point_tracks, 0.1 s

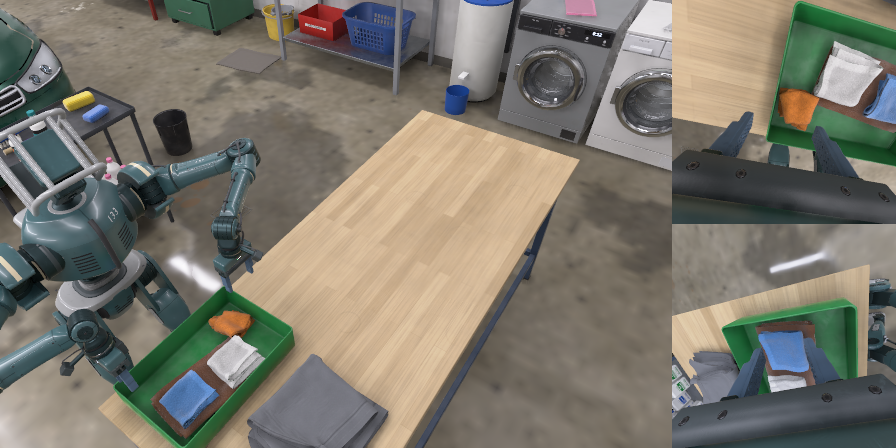R -537 403 1270, 25 80 55, -76 -19 62, 51. L -285 161 1467, 4 72 69, -58 58 -57, 78. Base. Camera 1350, -4 -72 -69
0: (101.7, 349.4, 1.205)
1: (132.6, 385.5, 1.248)
2: (118.8, 374.9, 1.293)
10: (231.0, 249.9, 1.384)
11: (226.9, 288.3, 1.439)
12: (249.9, 267.1, 1.495)
base: (0.000, 0.000, 0.000)

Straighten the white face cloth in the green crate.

0: (101.8, 349.2, 1.205)
1: (132.8, 385.4, 1.249)
2: (118.9, 374.8, 1.293)
10: (229.8, 241.6, 1.401)
11: (225.8, 279.9, 1.456)
12: (248.5, 259.2, 1.511)
